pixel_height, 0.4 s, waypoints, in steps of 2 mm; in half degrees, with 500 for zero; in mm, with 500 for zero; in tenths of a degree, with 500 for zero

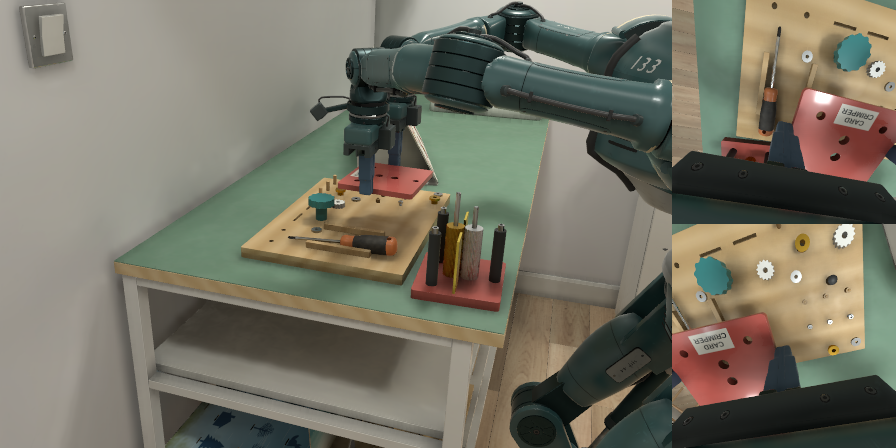R 120 380 1230, -1 100 -4, 38 4 92, 0. L 58 379 1074, 1 100 4, 36 -4 93, 0. Base. Camera 1310, 1 39 92, 100 -1 0

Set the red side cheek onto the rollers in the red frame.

R409141492497497502500 L387164492504499498501 B500500500
